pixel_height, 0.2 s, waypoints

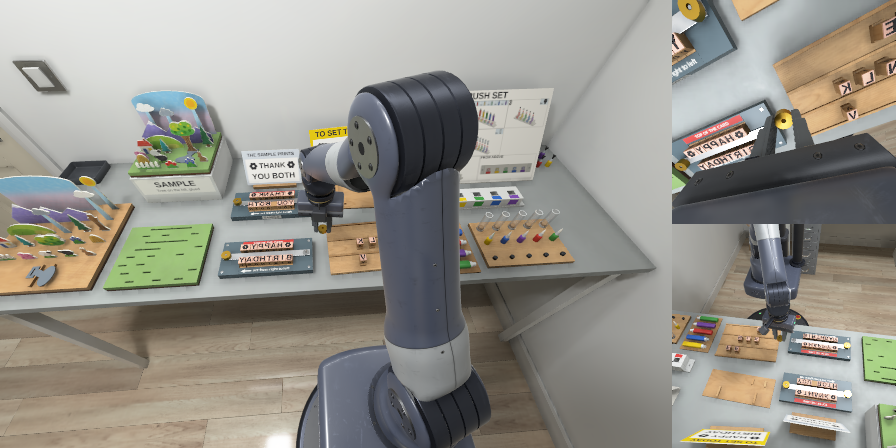R -36 595 460, 0 100 1, 100 0 -6, 24. Base. Camera 685, 0 78 62, 100 0 0

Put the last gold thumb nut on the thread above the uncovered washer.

R305244070499464500476 B500500500
